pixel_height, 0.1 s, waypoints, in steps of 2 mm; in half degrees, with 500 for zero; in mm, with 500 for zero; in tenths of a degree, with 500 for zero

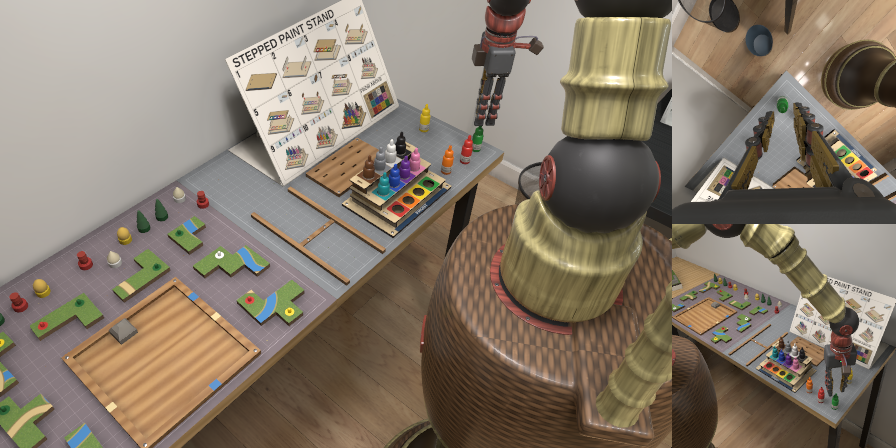R 339 810 1139, -1 100 -1, 5 -1 -100, 31. Base. Camera 1722, 0 72 69, 100 0 0

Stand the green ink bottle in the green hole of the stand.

R482112453501500499500 B500500500
